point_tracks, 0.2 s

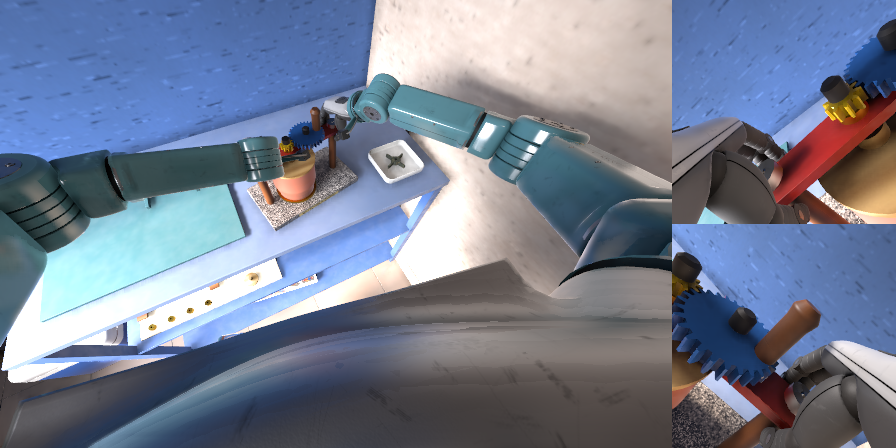R -10 -263 665, -13 32 94, -59 -79 18, 28, tips 14 27 123, 24 73 125, 7 68 125. L -200 -137 597, -12 32 94, 60 78 -18, 29, tips 15 -26 123, 23 -73 125, 7 -67 125. Base. Camera 626, 0 -47 -88
0: (337.4, 96.6, 0.553)
1: (336.5, 137.3, 0.661)
2: (326.6, 125.3, 0.670)
3: (0.014, 0.027, 0.123)
4: (0.024, 0.073, 0.125)
5: (0.007, 0.068, 0.125)
10: (246.2, 139.4, 0.484)
11: (262.4, 177.0, 0.593)
12: (252.2, 163.0, 0.602)
13: (0.015, -0.026, 0.123)
14: (0.023, -0.073, 0.125)
15: (0.007, -0.067, 0.125)
base: (0.000, 0.000, 0.000)

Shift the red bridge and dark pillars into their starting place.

0: (338.3, 98.1, 0.553)
1: (340.9, 142.7, 0.658)
2: (324.3, 122.6, 0.674)
3: (0.015, 0.009, 0.124)
4: (0.023, 0.092, 0.125)
5: (0.006, 0.088, 0.125)
10: (246.9, 141.3, 0.485)
11: (265.9, 183.4, 0.590)
12: (249.3, 160.3, 0.605)
13: (0.015, -0.010, 0.124)
14: (0.023, -0.093, 0.125)
15: (0.006, -0.088, 0.124)
